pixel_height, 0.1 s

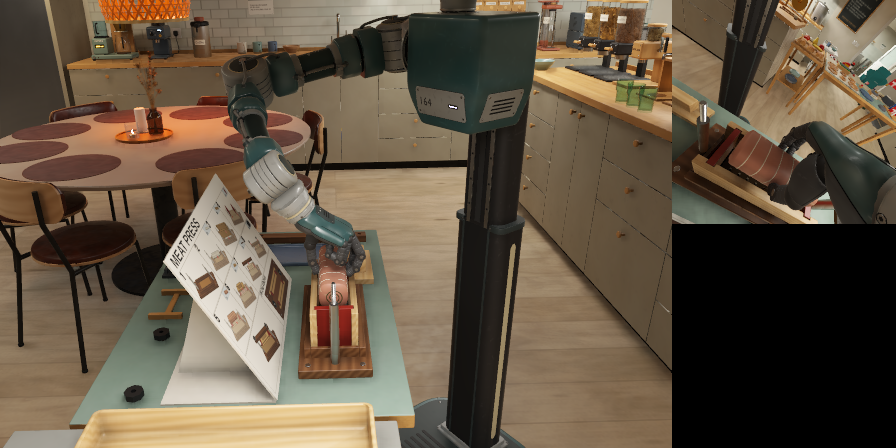R -15 490 961, -1 100 10, 100 1 2, 46, tips 15 15 124, 24 77 125, 6 77 125, -10 43 56, -22 42 51. Base. Camera 622, -1 38 92, 100 2 0

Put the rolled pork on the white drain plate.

R333272121501499501485t501515498i499492499m500492498r500500500l500500500 B500500500
